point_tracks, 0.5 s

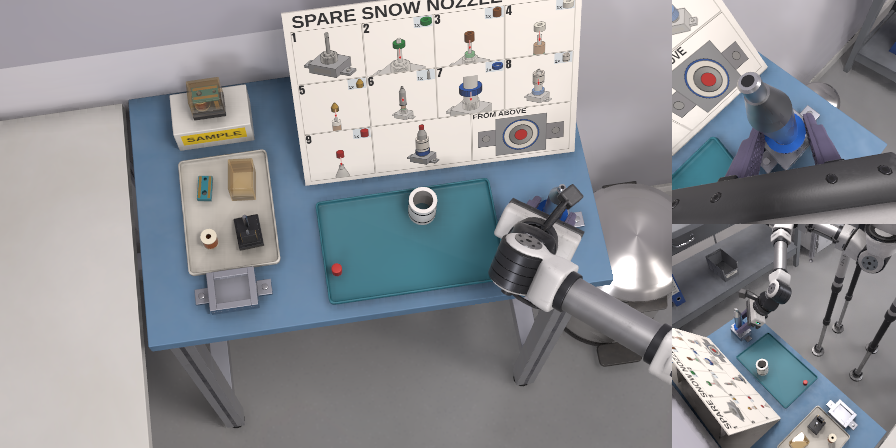R 319 -17 1651, 36 -31 88, 88 44 -21, 45. Camera 2465, -4 -35 -94
0: (534.4, 237.6, 1.545)
1: (531.1, 202.2, 1.658)
2: (571.5, 221.3, 1.644)

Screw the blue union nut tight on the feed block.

0: (518.5, 225.9, 1.552)
1: (531.7, 193.7, 1.662)
2: (570.0, 228.9, 1.640)
